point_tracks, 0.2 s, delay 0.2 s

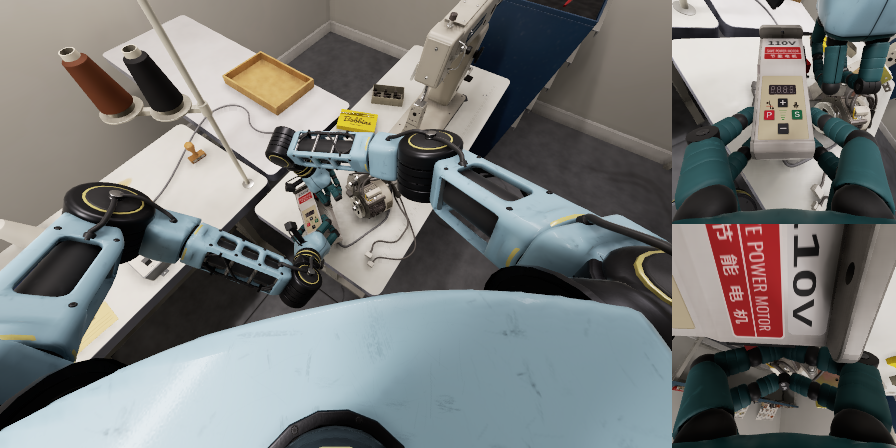R 0 -93 691, 52 34 79, -22 -83 50, 0, tips 19 -6 108, 19 6 108, -19 11 108, -19 -11 108. L -50 11 649, 9 -48 87, 86 -41 -31, 49, tips 19 30 131, 19 -34 131, -19 -34 131, -19 31 131. Base. Head -12 65. Camera 715, 0 -43 -90
0: (310.5, 170.3, 0.597)
1: (335.7, 193.9, 0.686)
2: (334.2, 188.7, 0.696)
3: (0.019, -0.006, 0.108)
4: (0.019, 0.006, 0.108)
5: (-0.019, 0.011, 0.108)
6: (-0.019, -0.011, 0.108)
10: (308.8, 253.0, 0.545)
11: (327.3, 222.1, 0.639)
12: (306.5, 232.0, 0.660)
13: (0.019, 0.030, 0.131)
14: (0.019, -0.034, 0.131)
15: (-0.019, -0.034, 0.131)
16: (-0.019, 0.031, 0.131)
base: (0.000, 0.000, 0.000)
head: (-0.208, 1.127)

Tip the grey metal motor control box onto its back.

0: (312.3, 169.2, 0.595)
1: (337.4, 193.0, 0.684)
2: (335.8, 187.8, 0.694)
3: (0.019, 0.000, 0.103)
4: (0.019, -0.007, 0.093)
5: (-0.019, -0.003, 0.096)
6: (-0.019, 0.003, 0.096)
10: (308.7, 253.7, 0.543)
11: (325.4, 223.1, 0.638)
12: (309.0, 230.7, 0.655)
13: (0.019, 0.009, 0.124)
14: (0.019, 0.003, 0.117)
15: (-0.019, 0.002, 0.119)
16: (-0.019, -0.001, 0.119)
